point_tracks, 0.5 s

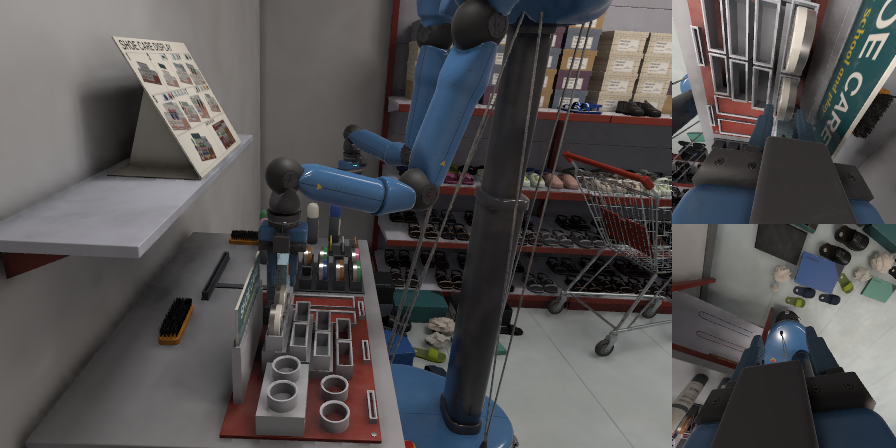R 52 -133 1788, -6 94 34, 78 -17 60, 59. L -113 115 950, -6 93 35, -100 -5 -2, 31. Base. Camera 1421, 5 -94 -35
0: (350.2, 159.9, 1.747)
1: (340.2, 190.8, 1.765)
2: (355.5, 188.4, 1.812)
10: (282.7, 224.3, 0.908)
11: (269.8, 276.6, 0.949)
12: (293.7, 277.8, 0.950)
base: (0.000, 0.000, 0.000)

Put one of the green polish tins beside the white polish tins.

0: (350.3, 159.9, 1.748)
1: (340.3, 190.8, 1.765)
2: (355.6, 188.4, 1.813)
10: (320.7, 201.4, 0.966)
11: (303.4, 250.9, 1.007)
12: (327.2, 253.3, 1.009)
